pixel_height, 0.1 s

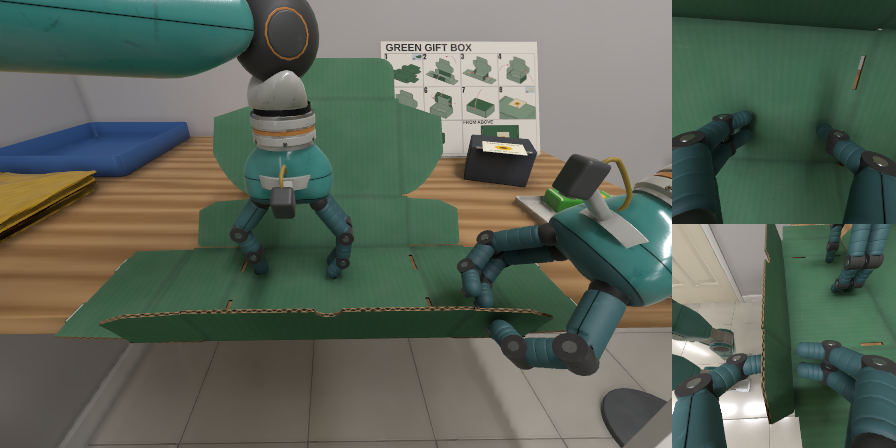R 124 202 185, -73 68 2, 0 -3 100, 24, tips 0 -21 127, 12 20 129, -12 20 129. L -47 223 291, 1 100 1, -100 1 -3, 70, tips 0 44 144, 12 -43 145, -12 -44 145. Base. Head 0 30. Camera 240, 0 50 87, 100 0 0

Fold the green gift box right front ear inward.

R490308028497499506505t500497502i500503501m500503501 L296269008500501500499t500498500i500498501m500501500 B500500500
